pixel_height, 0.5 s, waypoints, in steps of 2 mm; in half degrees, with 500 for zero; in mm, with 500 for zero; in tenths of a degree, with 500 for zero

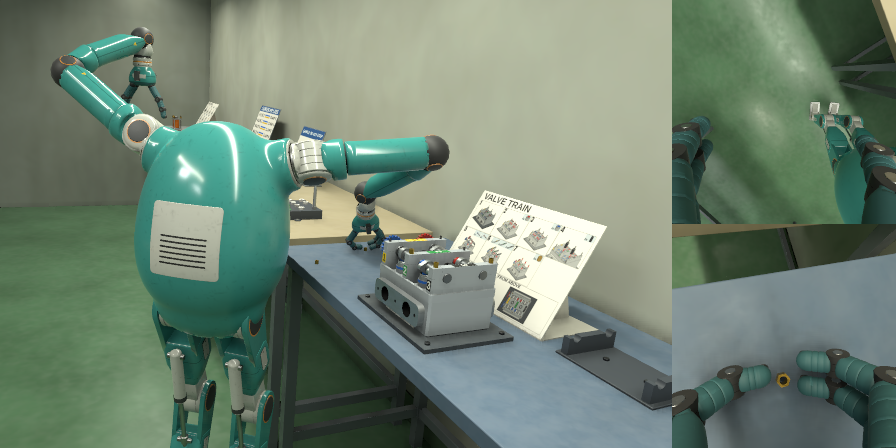R 138 533 1836, 9 89 45, 96 -19 18, 20, tips 0 -19 129, 12 18 131, -12 18 131. L -635 145 1934, 0 100 0, 98 0 -21, 126, tips 0 75 145, 12 -74 147, -12 -74 147. Base. Camera 1400, 2 24 97, 100 -7 0

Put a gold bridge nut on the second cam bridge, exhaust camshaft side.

R366220480500500500501t500500500i500500500m500500500 L142111628 B500500500
